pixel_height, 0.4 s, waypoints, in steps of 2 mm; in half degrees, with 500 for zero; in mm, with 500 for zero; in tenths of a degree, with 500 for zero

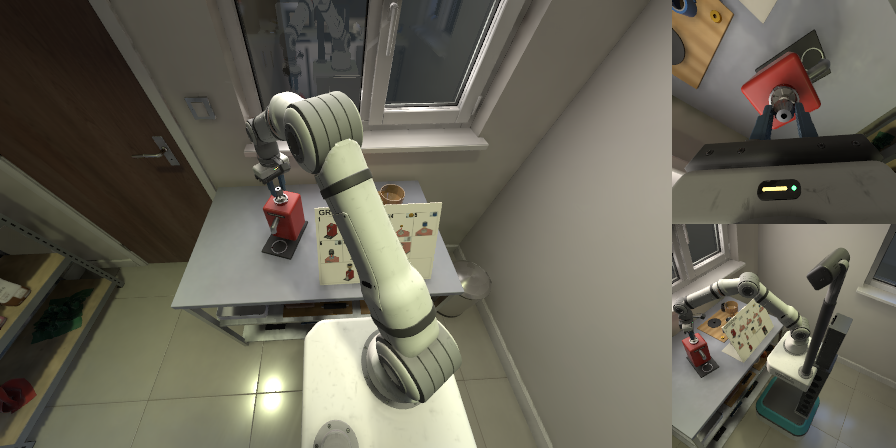R -207 554 592, 0 100 -1, -66 0 -75, 31. Base. Camera 1600, 0 78 62, 100 0 0

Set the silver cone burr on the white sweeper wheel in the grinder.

R278191518500500500494
